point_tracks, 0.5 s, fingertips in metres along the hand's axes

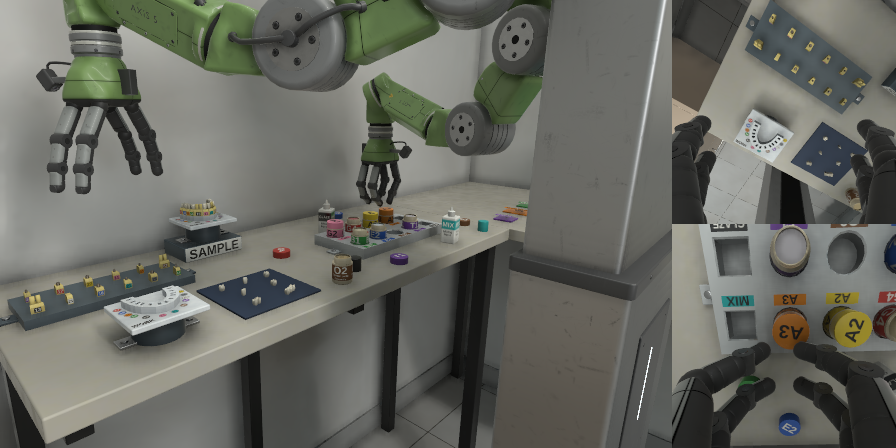R 105 -61 1141, 0 97 26, -71 18 -69, 19, tips 19 -19 146, 18 16 145, -18 16 145, -18 -16 145. L -304 -68 626, 0 97 25, 23 -25 94, 126, tips 18 74 147, 18 -74 147, -18 -74 147, -18 74 147. Base. Camera 304, 1 -97 -26
0: (379.0, 149.4, 1.111)
1: (382.6, 197.1, 1.155)
2: (372.4, 199.4, 1.128)
3 thumb: (0.019, -0.019, 0.146)
4 index: (0.018, 0.016, 0.145)
5 middle: (-0.018, 0.016, 0.145)
6 ring: (-0.018, -0.016, 0.145)
10: (100.0, 80.4, 0.596)
11: (144.6, 165.8, 0.695)
12: (69.6, 181.5, 0.557)
13 thumb: (0.018, 0.074, 0.147)
14 index: (0.018, -0.074, 0.147)
15 middle: (-0.018, -0.074, 0.147)
16 ring: (-0.018, 0.074, 0.147)
base: (0.000, 0.000, 0.000)

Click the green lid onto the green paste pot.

0: (371.1, 152.1, 1.195)
1: (376.4, 196.2, 1.244)
2: (363.0, 198.9, 1.207)
3 thumb: (0.019, -0.025, 0.146)
4 index: (0.018, 0.025, 0.146)
5 middle: (-0.018, 0.025, 0.147)
6 ring: (-0.018, -0.025, 0.147)
10: (100.9, 80.1, 0.596)
11: (145.3, 165.6, 0.695)
12: (70.5, 181.1, 0.558)
base: (0.000, 0.000, -0.001)
